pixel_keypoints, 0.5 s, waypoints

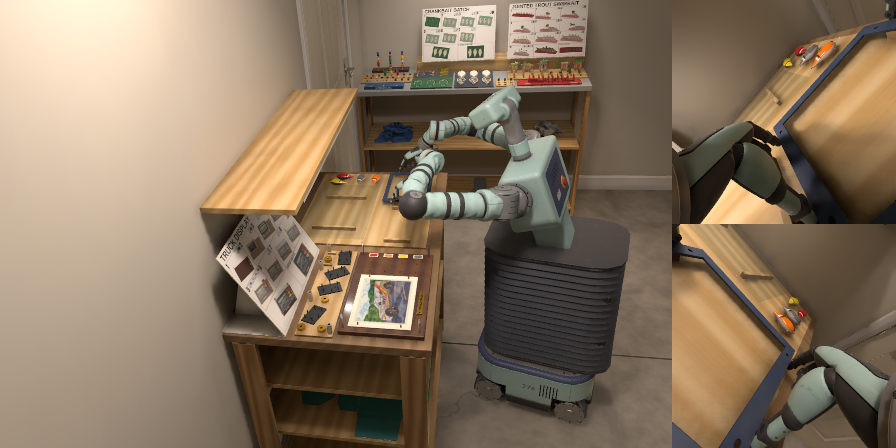R 310 -212 2296, 8 84 53, -97 -5 23, 61, tips 11 -11 103, 12 89 103, 5 37 62. L 256 -82 2097, 8 84 53, 97 5 -23, 61, tips 11 11 103, 12 -89 104, 5 -36 62. Base. Camera 1085, -10 -84 -53

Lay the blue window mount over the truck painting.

R574382498583423499567422498t505500500i502496501m500500500 L567422502580466501556464502t504501500i503499500m500499499
